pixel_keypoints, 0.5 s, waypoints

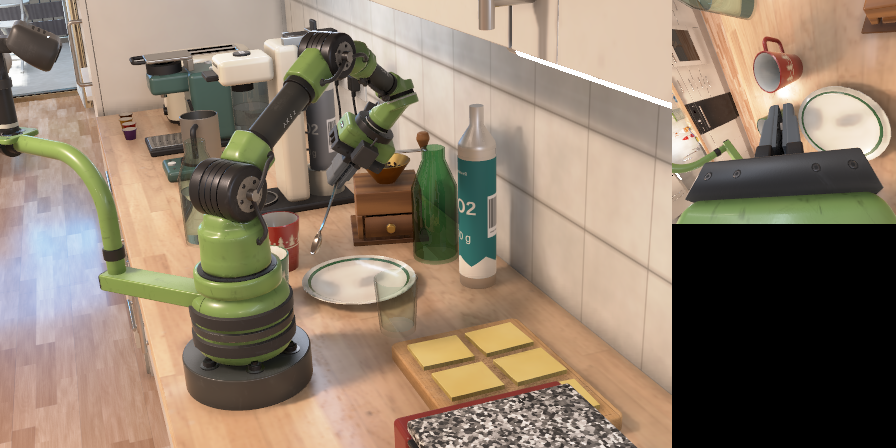R 1 -81 1520, -56 70 44, 82 42 39, 3. Camera 653, -7 -93 -37

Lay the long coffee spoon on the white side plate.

R507385548491486516499489517
